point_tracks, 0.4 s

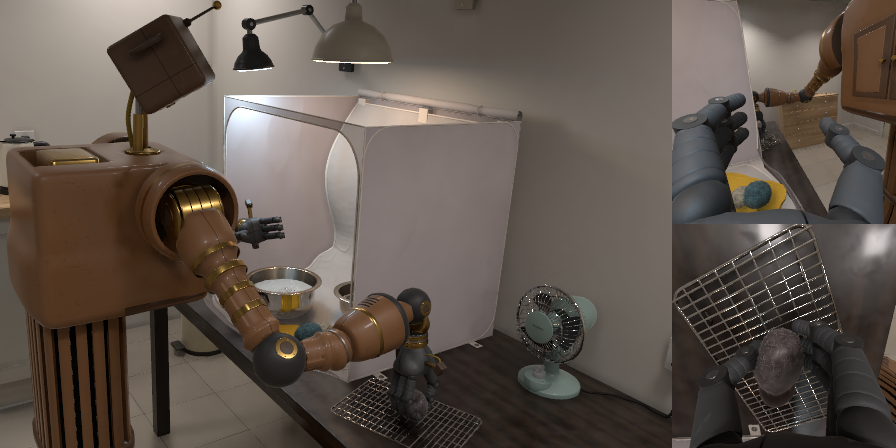R 178 406 1373, 5 99 14, -81 12 -57, 36, tips 0 -31 145, 23 18 146, 0 22 147, -23 23 147. L -211 24 1759, 35 2 -94, -92 21 -34, 86, tips 0 52 145, 23 -51 147, 0 -51 147, -23 -51 147. Camera 816, 6 -96 -28
0: (414.0, 354.8, 1.356)
1: (424.8, 403.4, 1.389)
2: (406.2, 410.7, 1.357)
3: (0.000, -0.031, 0.145)
4: (0.023, 0.018, 0.146)
5: (0.000, 0.022, 0.147)
6: (-0.023, 0.023, 0.147)
10: (251.1, 230.1, 1.872)
11: (242.5, 235.4, 1.741)
12: (278.2, 227.3, 1.777)
13: (0.000, 0.052, 0.145)
14: (0.023, -0.051, 0.147)
15: (0.000, -0.051, 0.147)
16: (-0.023, -0.051, 0.147)

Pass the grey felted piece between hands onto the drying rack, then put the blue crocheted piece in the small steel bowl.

0: (413.9, 354.7, 1.357)
1: (426.6, 402.6, 1.392)
2: (404.4, 411.3, 1.354)
3: (0.000, -0.038, 0.145)
4: (0.023, 0.032, 0.147)
5: (0.000, 0.033, 0.147)
6: (-0.023, 0.033, 0.147)
10: (251.1, 230.1, 1.872)
11: (242.3, 235.5, 1.741)
12: (278.3, 227.2, 1.777)
13: (0.000, 0.053, 0.145)
14: (0.023, -0.052, 0.146)
15: (0.000, -0.052, 0.147)
